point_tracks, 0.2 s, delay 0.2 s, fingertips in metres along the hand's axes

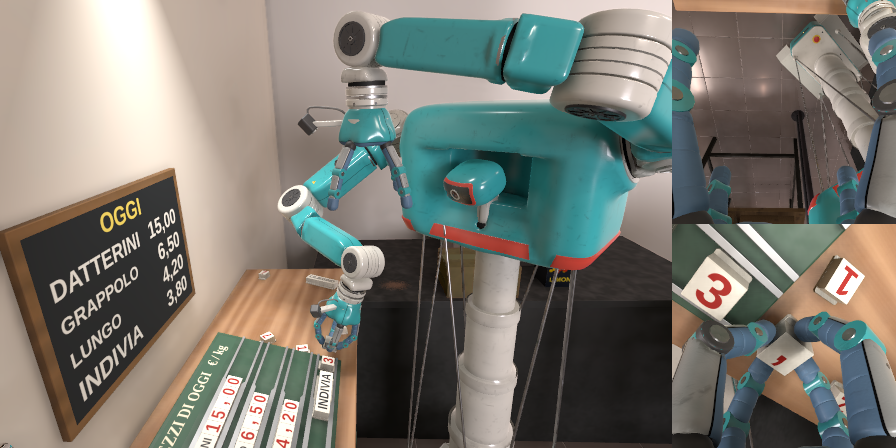R -11 267 880, -31 88 36, 8 -35 93, 21, tips 0 -17 123, 19 0 124, 0 18 124, -18 0 124. L 49 -47 597, 4 95 31, -68 -20 70, 126, tips 0 73 123, 73 0 123, 0 -73 123, -73 0 123. Base. Camera 573, -4 -95 -31
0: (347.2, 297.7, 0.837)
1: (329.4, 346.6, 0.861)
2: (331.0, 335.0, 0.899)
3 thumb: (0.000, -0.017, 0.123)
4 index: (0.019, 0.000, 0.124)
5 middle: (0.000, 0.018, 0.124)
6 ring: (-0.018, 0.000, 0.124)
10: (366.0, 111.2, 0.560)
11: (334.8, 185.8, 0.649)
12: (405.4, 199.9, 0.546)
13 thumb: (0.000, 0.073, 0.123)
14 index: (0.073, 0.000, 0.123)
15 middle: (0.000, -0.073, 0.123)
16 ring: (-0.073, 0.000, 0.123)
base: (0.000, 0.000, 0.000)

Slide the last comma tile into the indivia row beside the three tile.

0: (345.5, 304.1, 0.825)
1: (327.6, 351.5, 0.855)
2: (328.6, 343.8, 0.880)
3 thumb: (0.000, -0.007, 0.119)
4 index: (0.004, 0.000, 0.117)
5 middle: (0.000, 0.003, 0.117)
6 ring: (-0.004, 0.000, 0.117)
10: (366.0, 111.1, 0.560)
11: (334.8, 185.7, 0.649)
12: (405.4, 199.9, 0.546)
